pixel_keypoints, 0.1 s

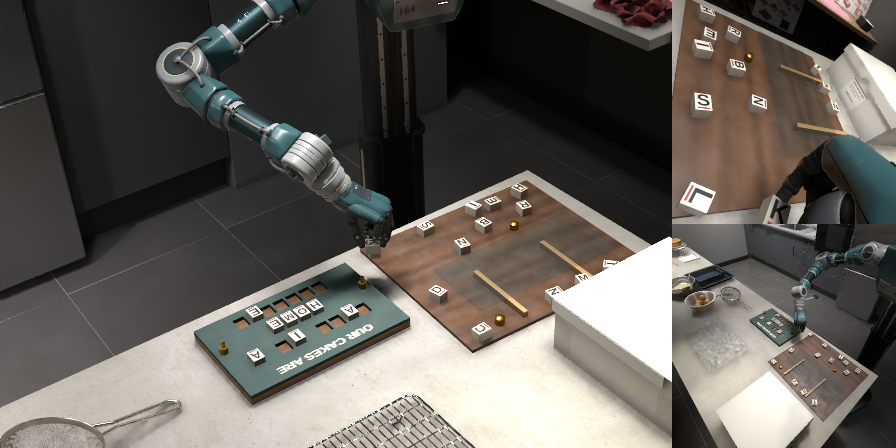R 69 32 2023, 8 82 57, 99 -3 -10, 13, tips 15 27 124, 15 65 126, 6 45 63, -10 41 57, -22 41 51. Base. Camera 1268, -7 -82 -57

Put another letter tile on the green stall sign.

R516451495515530496525532495t501514496i502487496m500500500r500500500l500501499 B500500500
